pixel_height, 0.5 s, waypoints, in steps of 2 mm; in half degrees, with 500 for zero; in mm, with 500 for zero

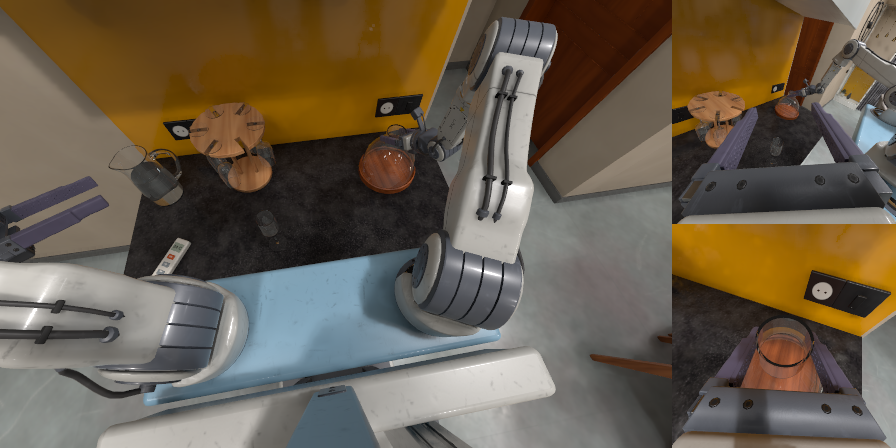R 197 630 667, -37 55 75, 90 0 44, 67. L -373 317 213, 68 16 71, 72 -32 -62, 80. Camera 1611, 0 89 45, 100 0 0

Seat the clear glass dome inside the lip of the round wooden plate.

R392134490501500500513 L089193647
